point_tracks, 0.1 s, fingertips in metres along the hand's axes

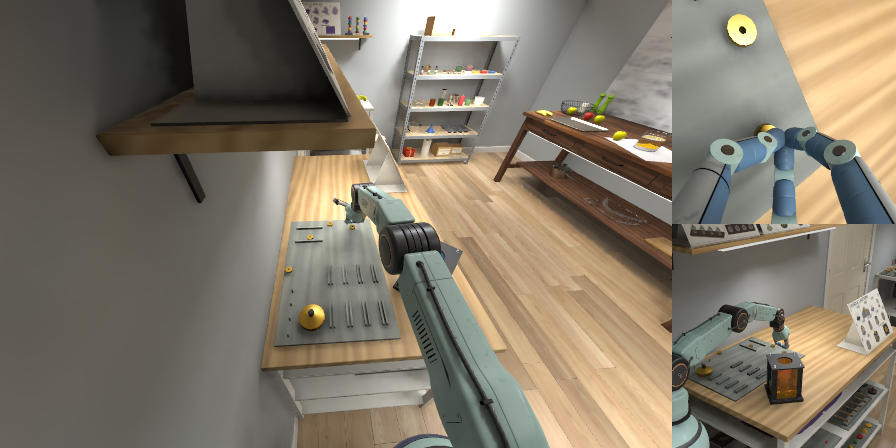R 74 -18 1008, -8 34 94, 78 -56 27, 0, tips 0 -7 147, 6 4 147, -7 4 147. Base. Head -5 41. Camera 712, 0 -75 -66
0: (355.9, 208.1, 0.896)
1: (349.8, 220.2, 1.006)
2: (353.2, 217.7, 1.011)
3 thumb: (0.000, -0.007, 0.147)
4 index: (0.006, 0.004, 0.147)
5 middle: (-0.007, 0.004, 0.147)
base: (0.000, 0.000, 0.000)
head: (-0.079, 0.722)

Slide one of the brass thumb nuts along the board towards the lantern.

0: (355.7, 211.1, 0.907)
1: (349.6, 222.7, 1.016)
2: (353.0, 220.2, 1.022)
3 thumb: (0.000, -0.003, 0.145)
4 index: (0.000, 0.000, 0.144)
5 middle: (0.000, 0.000, 0.144)
